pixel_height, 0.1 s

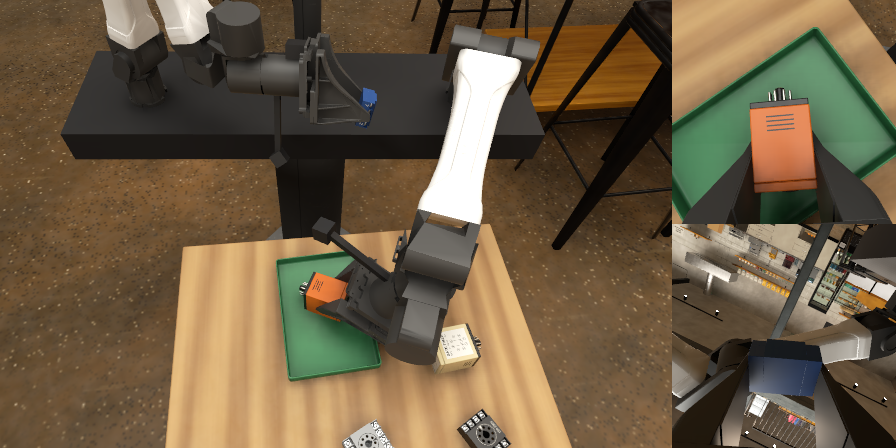R 54 478 551, 100 -1 -8, 8 31 95, 51. L 7 629 318, -47 86 17, 35 1 94, 39. Camera 658, 2 81 58, 100 -3 0

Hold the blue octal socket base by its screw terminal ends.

R362108180504499499490 L327296029500500500490
